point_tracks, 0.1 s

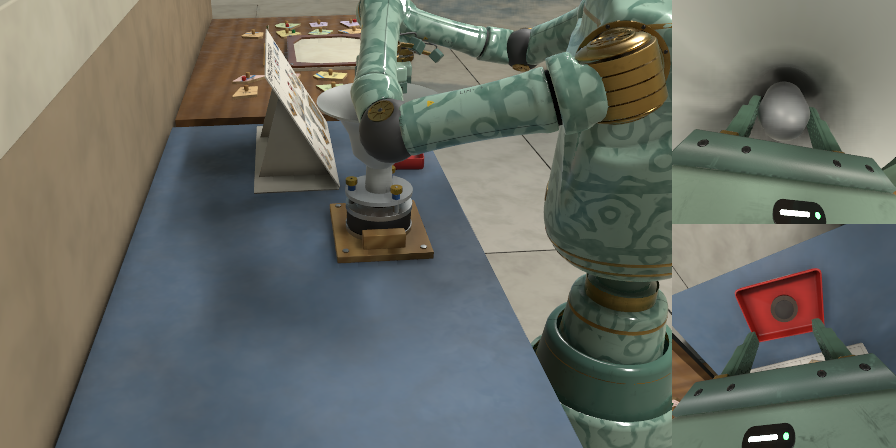R 148 -273 1685, 1 88 48, -1 48 -88, 75. L 82 -182 1307, 2 88 48, 41 43 -81, 63. Base. Camera 688, -1 -88 -47
0: (398.9, 57.9, 1.628)
1: (396.0, 101.3, 1.727)
2: (398.7, 114.9, 1.643)
10: (380.0, 59.8, 1.250)
11: (389.9, 131.5, 1.274)
12: (369.3, 117.2, 1.341)
base: (0.000, 0.000, 0.000)

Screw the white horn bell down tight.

0: (398.9, 58.0, 1.628)
1: (396.0, 101.3, 1.727)
2: (398.6, 114.9, 1.644)
10: (380.2, 59.4, 1.251)
11: (387.7, 130.4, 1.278)
12: (371.6, 117.5, 1.338)
